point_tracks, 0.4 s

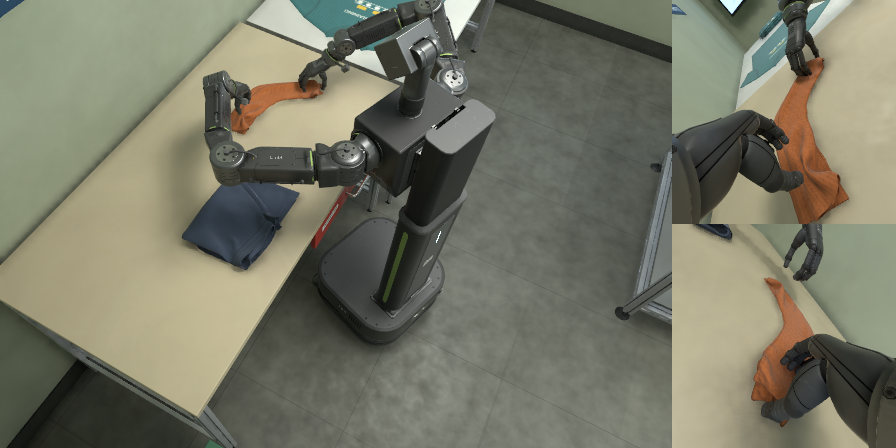R -81 -487 1836, -10 58 81, -97 11 -20, 55, tips 12 5 105, 17 72 105, 3 72 105, -11 73 102, -23 70 93. L -307 -390 1692, -5 51 86, -35 79 -49, 39, tips 13 -13 104, 17 -65 105, 4 -65 105, -11 -66 102, -23 -68 92. Base. Camera 2158, 5 -52 -86
0: (314.7, 59.1, 1.739)
1: (322.7, 86.6, 1.844)
2: (302.2, 87.8, 1.829)
3: (0.012, 0.005, 0.105)
4: (0.017, 0.072, 0.105)
5: (0.003, 0.072, 0.105)
6: (-0.011, 0.073, 0.102)
7: (-0.023, 0.070, 0.093)
10: (237.9, 77.5, 1.589)
11: (238.1, 111.2, 1.677)
12: (246.0, 98.9, 1.707)
13: (0.013, -0.013, 0.104)
14: (0.017, -0.065, 0.105)
15: (0.004, -0.065, 0.105)
16: (-0.011, -0.066, 0.102)
17: (-0.023, -0.068, 0.092)
base: (0.000, 0.000, 0.000)

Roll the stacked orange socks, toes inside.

0: (312.7, 59.7, 1.740)
1: (319.1, 87.2, 1.844)
2: (302.0, 88.2, 1.831)
3: (0.012, 0.011, 0.105)
4: (0.017, 0.065, 0.105)
5: (0.003, 0.065, 0.105)
6: (-0.011, 0.065, 0.102)
7: (-0.023, 0.065, 0.092)
10: (237.9, 77.5, 1.589)
11: (238.1, 111.1, 1.678)
12: (246.0, 98.9, 1.707)
16: (-0.011, -0.065, 0.102)
